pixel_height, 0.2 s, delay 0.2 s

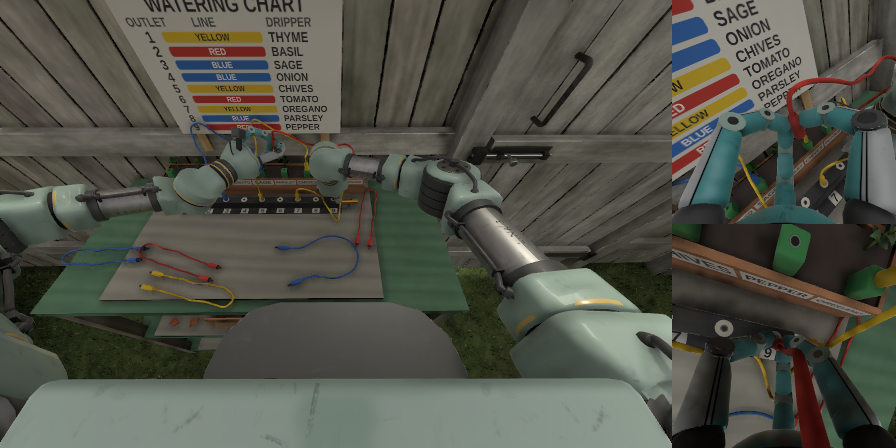R 1 558 550, 11 90 42, 97 0 -23, 4, tips 0 -20 144, 3 2 148, -6 3 147. L -167 341 531, 52 5 85, 85 -16 -50, 8, tips 0 26 131, 5 2 132, -4 0 132. Base. Head 0 53. Camera 632, 0 80 60, 100 0 0

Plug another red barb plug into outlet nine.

R335195066500500501546t500532479i457475448m542477452 L272140291500500500509t500491496i480506482m519509482 B500500500 E500500
